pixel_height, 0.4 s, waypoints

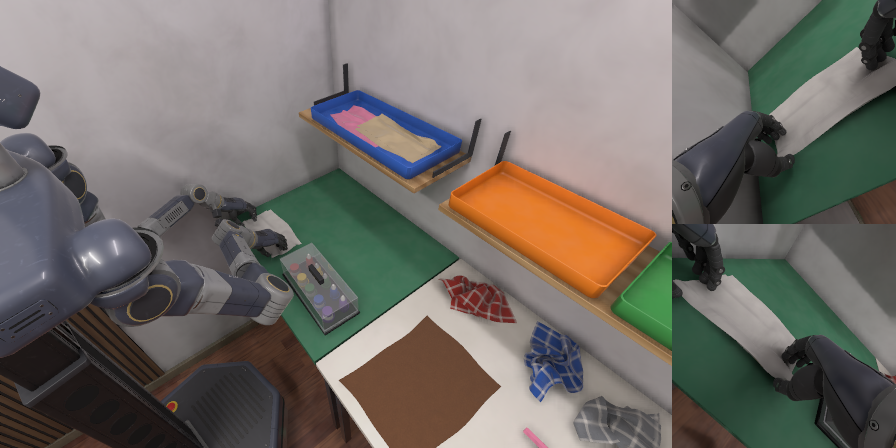R -289 893 794, 3 100 4, 67 -5 74, 36, tips 16 39 125, 21 91 125, 4 91 125, -12 91 122, -27 91 108. L -413 895 953, 4 100 3, -81 4 -59, 37, tips 16 -39 125, 21 -91 125, 4 -90 125, -12 -91 121, -28 -93 108. Base. Camera 915, -4 69 72, 100 6 0

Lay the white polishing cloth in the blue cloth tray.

R269253014500500500499t500500500i500500500m500500500r500500500l500501500 L243223014500500500499t501500500i500500500m500500500r500500500l500500500 B501500500
